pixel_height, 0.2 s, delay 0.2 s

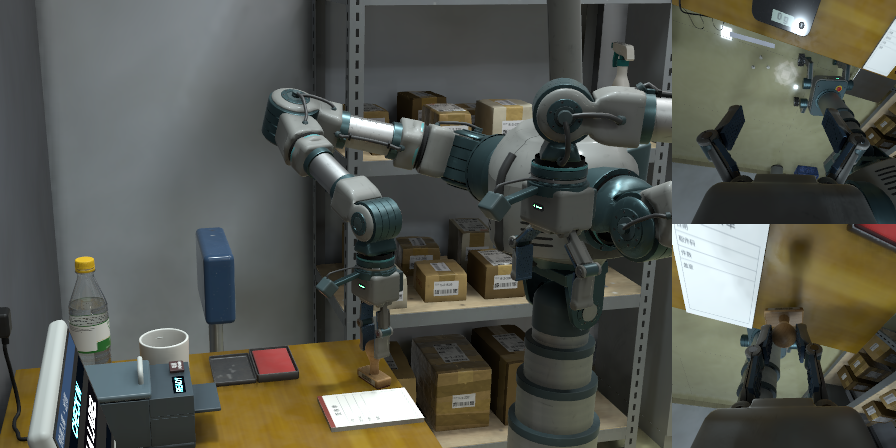R 67 626 1409, 0 100 0, -54 0 84, 30. L 256 383 1015, 0 100 0, -45 0 89, 96. Base. Camera 694, 0 28 96, 100 0 0

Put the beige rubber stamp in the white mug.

R373333088500501501490 L549292310
